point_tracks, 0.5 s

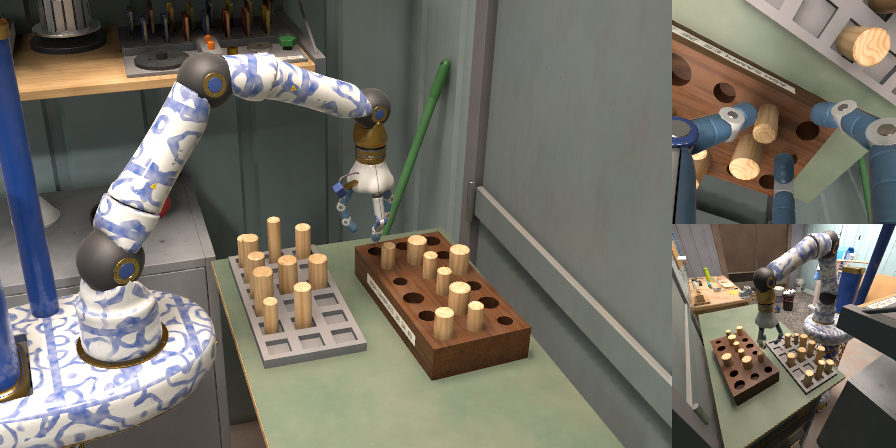R 68 6 1718, 1 88 47, -31 -45 84, 48, tips 0 -32 147, 28 16 146, -28 16 146. Base. Camera 989, 0 -88 -48
0: (369.5, 171.5, 1.661)
1: (374.9, 234.0, 1.689)
2: (363.2, 218.6, 1.747)
3: (0.000, -0.032, 0.147)
4: (0.028, 0.016, 0.146)
5: (-0.028, 0.016, 0.146)
base: (0.000, 0.000, 0.000)

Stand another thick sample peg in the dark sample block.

0: (319.2, 187.8, 1.703)
1: (324.4, 248.7, 1.730)
2: (315.1, 232.8, 1.789)
